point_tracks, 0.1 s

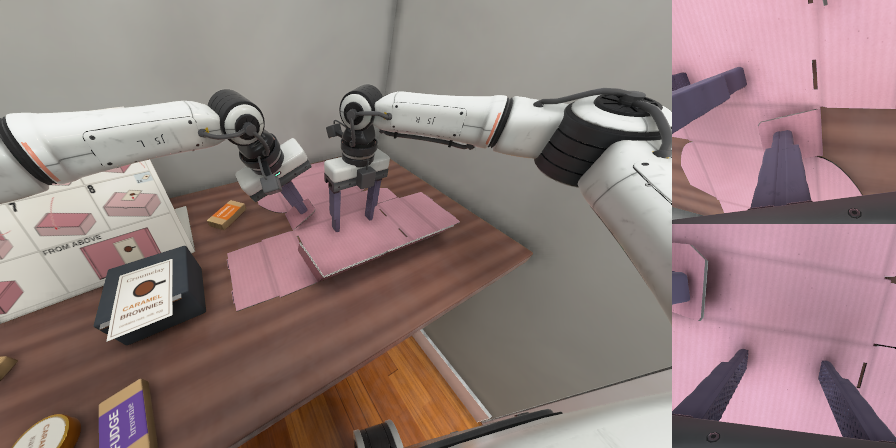R 42 -10 560, -1 72 69, 89 -31 33, 84. L -86 -41 549, 22 43 87, -84 55 -6, 0. Base. Head -13 43. Camera 388, 0 -73 -68
0: (355.3, 177.3, 0.477)
1: (333.3, 225.2, 0.542)
2: (369.5, 212.7, 0.577)
10: (278.3, 176.1, 0.444)
11: (296.6, 208.4, 0.548)
12: (303.5, 204.0, 0.549)
base: (0.000, 0.000, 0.000)
head: (-0.226, 0.751)

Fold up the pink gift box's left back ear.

0: (355.2, 185.6, 0.489)
1: (334.1, 232.1, 0.553)
2: (369.7, 219.1, 0.588)
10: (280.4, 184.4, 0.451)
11: (301.1, 215.4, 0.553)
12: (307.8, 210.9, 0.553)
base: (0.000, 0.000, -0.001)
